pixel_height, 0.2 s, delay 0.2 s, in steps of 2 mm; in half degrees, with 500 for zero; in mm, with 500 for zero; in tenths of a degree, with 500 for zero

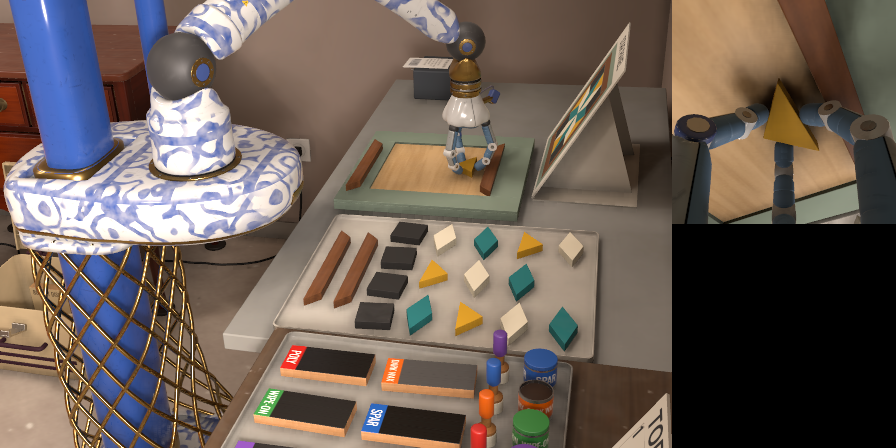R 213 759 1675, 1 100 0, 26 0 -97, 31, tips 0 -23 147, 21 12 146, -21 12 147. Base. Camera 1594, -3 46 88, 100 7 0

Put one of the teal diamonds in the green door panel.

R465161418497501490502t500499500i500500500m498501500 B500500500
